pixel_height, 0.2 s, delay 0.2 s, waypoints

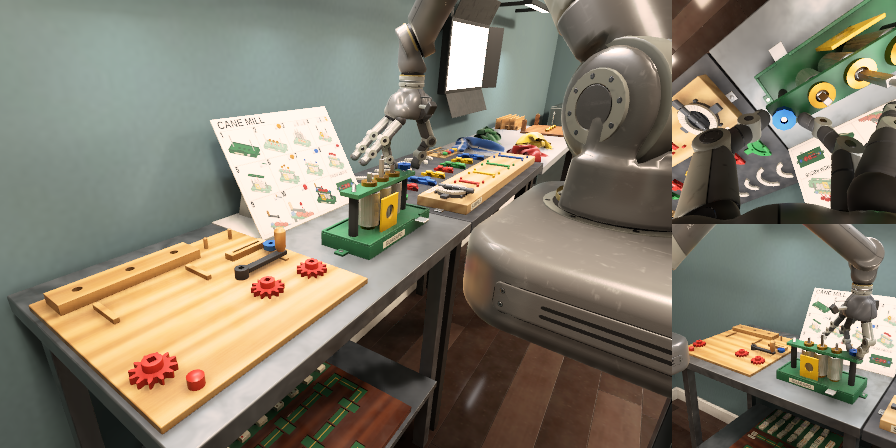R 175 225 999, -2 100 -1, -95 -2 -31, 37, tips 0 -31 176, 30 125 157, 0 29 178, -30 124 157. Base. Camera 384, 0 37 93, 100 0 0

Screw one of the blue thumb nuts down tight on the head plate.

R404160158500505500479t500505500i500500500m500495500r500500500
